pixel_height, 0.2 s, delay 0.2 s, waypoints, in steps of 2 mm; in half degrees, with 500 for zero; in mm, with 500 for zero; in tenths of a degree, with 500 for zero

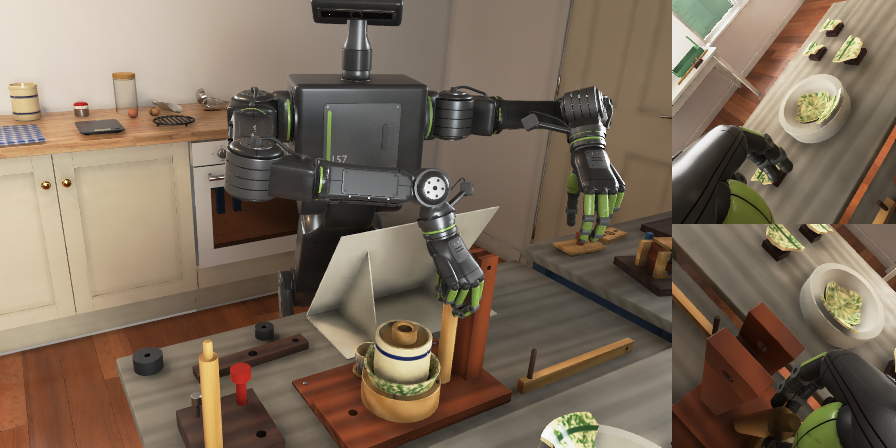R 225 524 937, -11 96 25, 68 25 -69, 24, tips 15 27 124, 23 66 125, 6 66 125, -10 40 65, -22 40 58. L 448 385 974, 0 100 0, -5 0 100, 54, tips 15 -12 124, 24 -81 126, 6 -82 125, -10 -40 66, -22 -39 60. Base. Camera 1483, 1 37 93, 100 -3 0

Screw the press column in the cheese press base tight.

R451301480499565500485t501514497i499493498m500492497r500500496l501500496 L579226549500500500499t500500500i500500500m500499500r500500500l500500500 B500500500
